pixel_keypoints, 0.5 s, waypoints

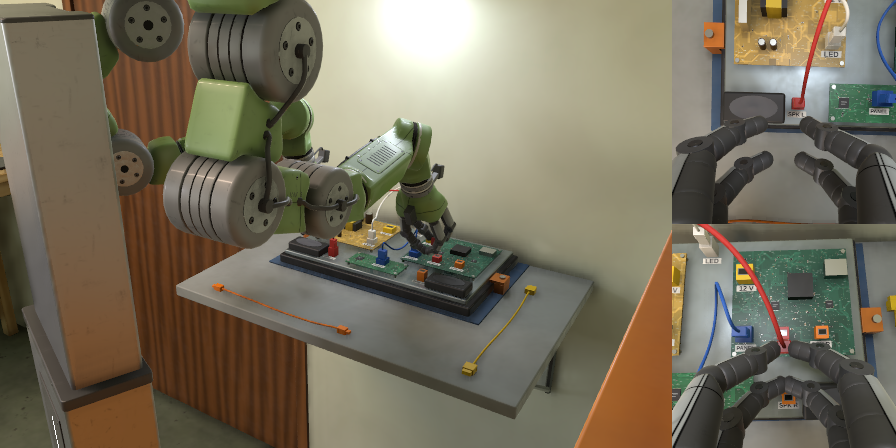R 186 37 1272, 25 69 68, 83 20 -51, 4, tips 18 -9 146, 18 11 145, -18 5 145, -18 -4 145. L -44 3 1321, 16 79 59, 84 20 -51, 28, tips 19 21 146, 18 -23 146, -18 -18 146, -18 18 146. Base. Camera 618, 0 -93 -38

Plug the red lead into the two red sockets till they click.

R583469503588532502596535504t500539471i500446443m500451449r500548448 L451414501473490499452482502t499501501i500501501m500496500r500503501 B500500500
